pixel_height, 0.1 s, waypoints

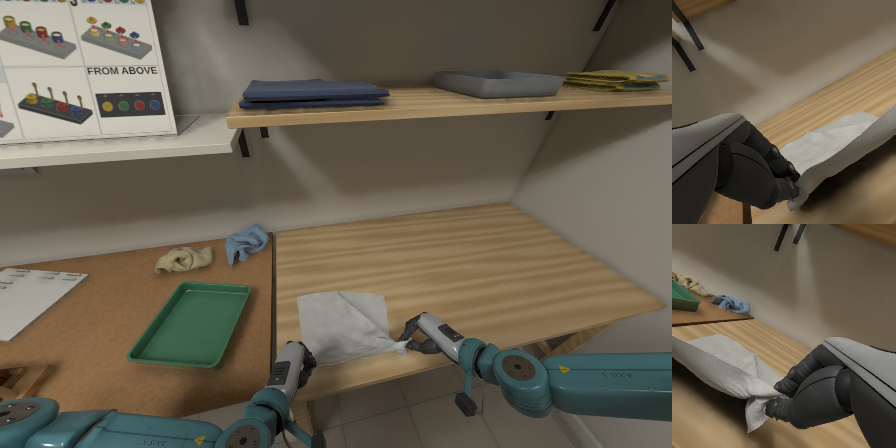R 168 545 248, -41 89 19, -29 -32 90, 0, tips 17 42 125, 22 52 126, 7 46 124. L -57 544 199, 29 89 34, 11 32 -94, 0, tips 12 -41 124, 21 -46 124, 4 -47 125. Base. Head -12 38. Camera 633, 0 62 79, 100 0 0

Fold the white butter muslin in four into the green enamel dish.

R406339088499500499501t501530484i496477489m498493495 L309362089499500500500t507470485i497517491m501510494 B437500500 E499500
